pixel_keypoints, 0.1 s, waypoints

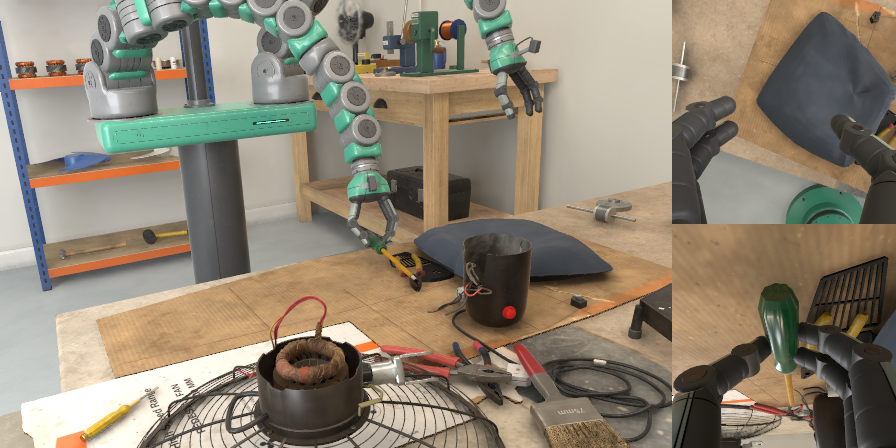R 87 35 1274, 14 98 -16, 97 -11 21, 17, tips 0 -18 145, 12 16 146, -12 15 145. L 412 -253 1295, 30 95 0, -73 23 -64, 79, tips 0 49 145, 12 -48 147, -12 -48 147. Camera 464, -5 -96 -29

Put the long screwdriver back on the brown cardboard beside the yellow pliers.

R531457505534536506544535503t500525488i500475488m500486494 L667252499671333498696325501t500500500i500500500m500500500
